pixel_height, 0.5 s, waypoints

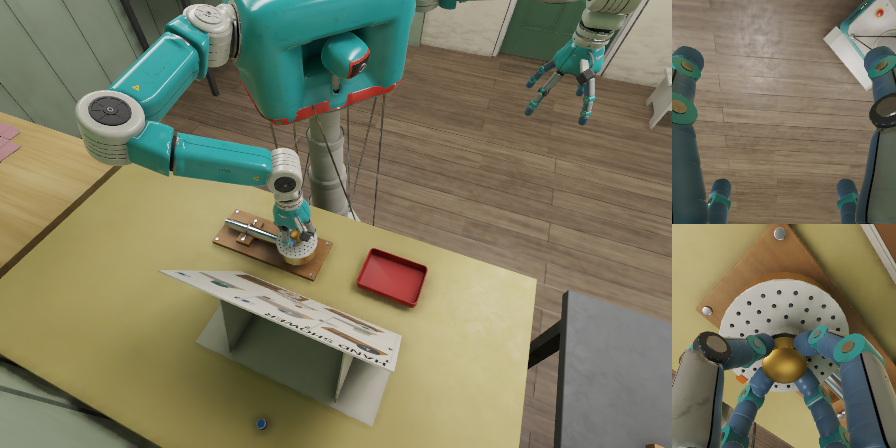R -112 704 483, 0 100 -1, -94 0 35, 23, tips 0 -18 122, 18 0 123, 0 18 123, -18 0 123. L 463 467 662, 0 100 0, -90 0 -44, 126, tips 0 73 123, 73 0 123, 0 -73 123, -73 0 123. Base. Camera 792, -2 81 59, 100 2 0

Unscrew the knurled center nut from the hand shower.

R295233090500477500508t500495500i505500500m500505500r495500500 L555099326500500500500 B500500500
